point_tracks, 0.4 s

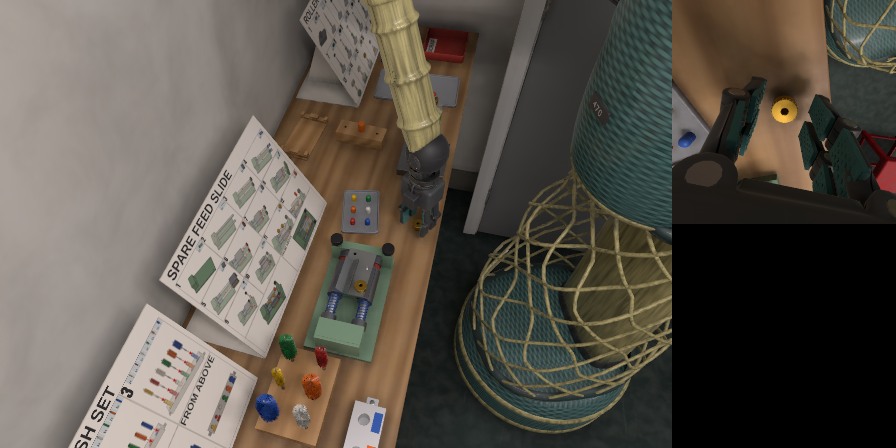R 194 -11 1201, 6 58 81, 71 55 -44, 46. Base. Camera 1021, -5 -58 -82
0: (421.6, 185.9, 1.103)
1: (406.6, 210.8, 1.216)
2: (428.3, 226.1, 1.187)
base: (0.000, 0.000, 0.000)

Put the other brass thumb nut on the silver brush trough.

0: (421.9, 188.3, 1.109)
1: (406.8, 212.9, 1.221)
2: (428.4, 228.2, 1.192)
